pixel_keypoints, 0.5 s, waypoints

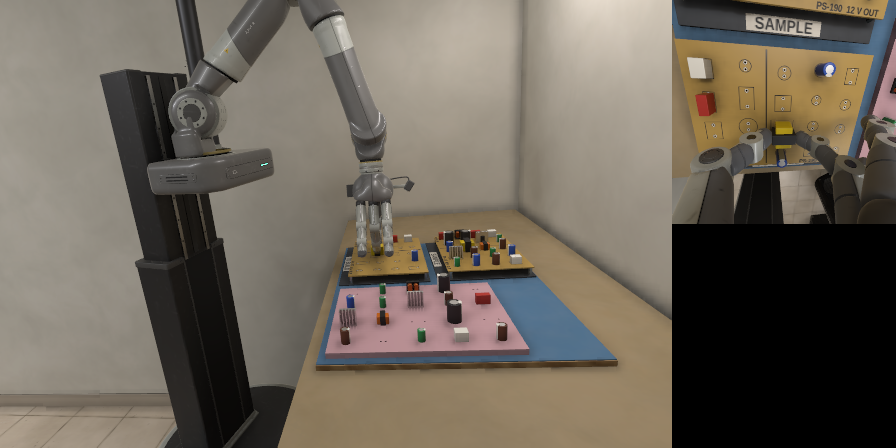R 103 46 985, 9 99 14, -13 15 -98, 28, tips 0 -27 176, 30 106 171, 0 24 178, -30 113 167. Base. Camera 381, -10 -96 -26

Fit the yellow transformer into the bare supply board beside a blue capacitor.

R536458501540525505539532497t500497500i500501500m500503500r500500500 B500500500
